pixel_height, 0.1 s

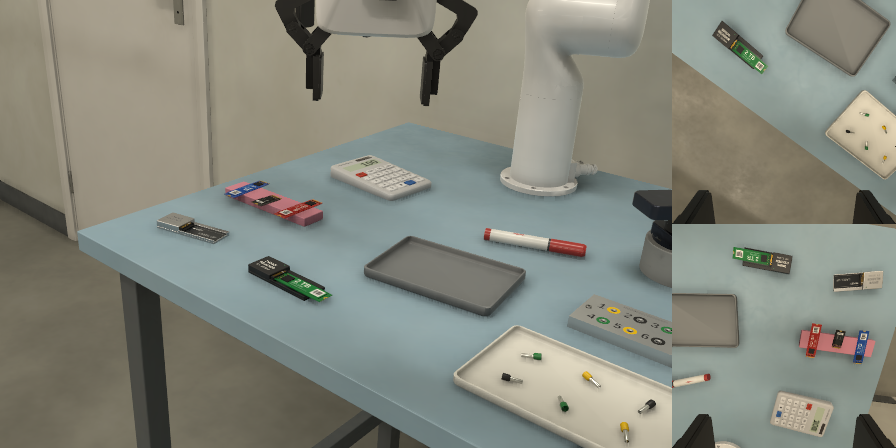R 6 144 943, 0 100 -1, -84 1 54, 89. L 37 155 652, 0 100 0, 100 0 -6, 89. Camera 433, 1 41 91, 100 -3 0

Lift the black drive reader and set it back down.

R336021289500500500465 L371085278500500500460
